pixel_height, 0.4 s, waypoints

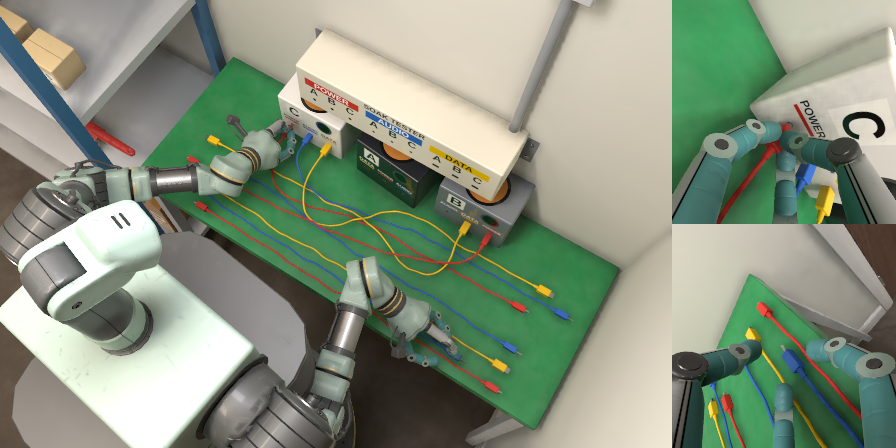R 175 1327 263, 68 57 -46, -48 82 32, 45, tips 0 -30 147, 26 15 147, -26 15 147. L -163 1318 772, 44 52 73, 26 -86 44, 3, tips 0 4 144, 13 -4 147, -10 -4 147. Base. Camera 1372, -3 93 38, 100 3 0

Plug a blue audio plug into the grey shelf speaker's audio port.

R444349045500500500501t500499500i501500500m499501500 L287128055500500500515t500486492i470512480m529514478 B500500500
